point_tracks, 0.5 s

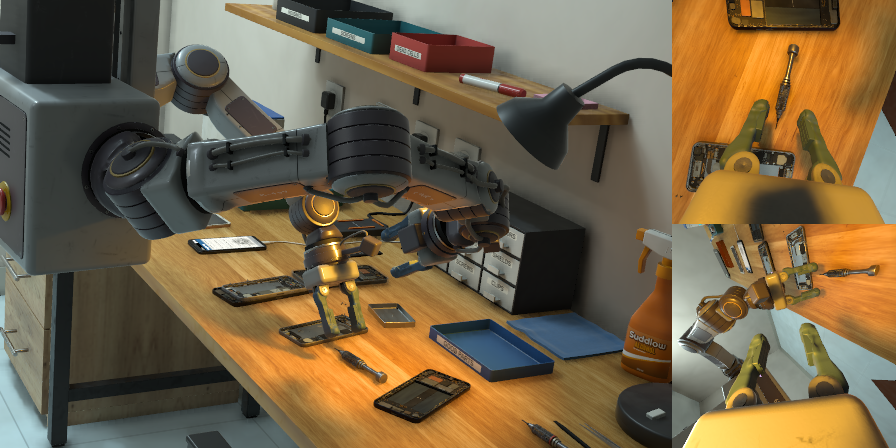R 84 38 1525, -55 29 78, 25 95 -18, 35. L 12 150 1658, 25 95 -18, -79 10 -61, 33. Base. Camera 688, 11 -95 -30
0: (452.8, 225.3, 1.432)
1: (391.5, 231.7, 1.530)
2: (402.0, 270.3, 1.521)
10: (322.7, 246.6, 1.679)
11: (329.1, 326.8, 1.642)
12: (356.9, 321.4, 1.674)
base: (0.000, 0.000, 0.000)

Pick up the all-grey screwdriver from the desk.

0: (452.6, 225.2, 1.432)
1: (391.3, 231.6, 1.530)
2: (401.8, 270.2, 1.521)
10: (328.5, 268.8, 1.675)
11: (335.6, 349.6, 1.638)
12: (363.2, 343.5, 1.670)
